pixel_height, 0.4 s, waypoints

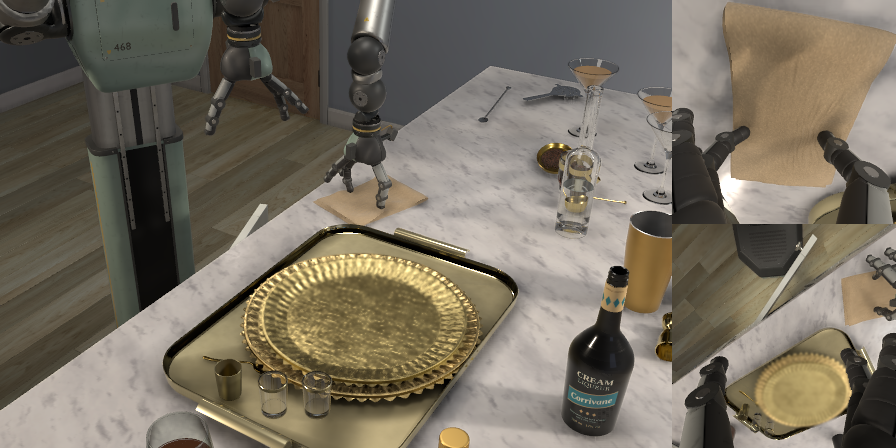R -160 595 1407, 0 100 0, 89 0 46, 126, tips 0 -76 145, 23 103 129, 0 74 147, -23 103 129. L 67 841 1576, 0 100 0, 67 0 -74, 78, tips 0 49 145, 23 -98 133, 0 -47 146, -23 -98 133. Camera 861, 0 50 86, 100 0 0

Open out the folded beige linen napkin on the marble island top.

R248119265t500500500i500499500r500499500 L358191018500467500499t500500500i500497498m500500501r500497498
